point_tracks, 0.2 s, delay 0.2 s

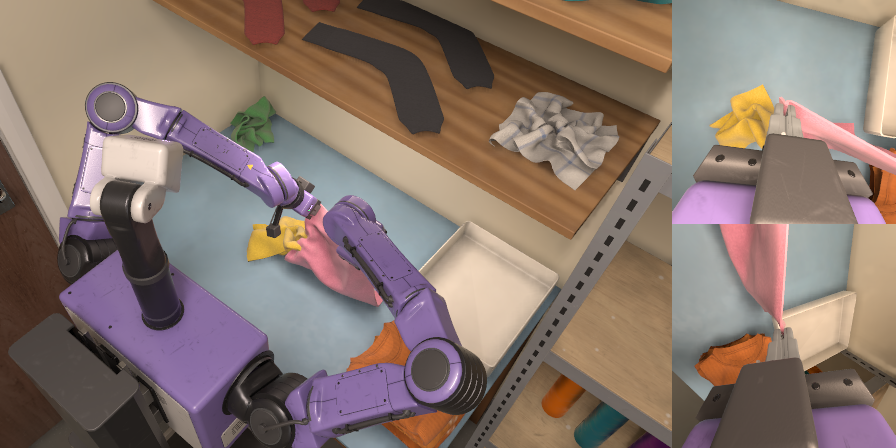R 73 67 1205, 24 34 91, 60 -79 14, 2. L -56 -38 1362, 34 20 92, 76 51 -39, 4. Base. Camera 1189, 4 -64 -76
0: (358.3, 236.8, 1.095)
1: (366.6, 259.3, 1.203)
2: (372.8, 250.8, 1.206)
10: (290.7, 194.5, 1.251)
11: (315.3, 209.4, 1.357)
12: (307.7, 204.3, 1.366)
base: (0.000, 0.000, 0.000)

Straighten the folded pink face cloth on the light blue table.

0: (347.8, 256.2, 1.105)
1: (351.8, 283.2, 1.208)
2: (358.2, 275.3, 1.214)
10: (278.6, 209.5, 1.249)
11: (299.3, 228.5, 1.355)
12: (293.1, 224.1, 1.363)
base: (0.000, 0.000, -0.001)
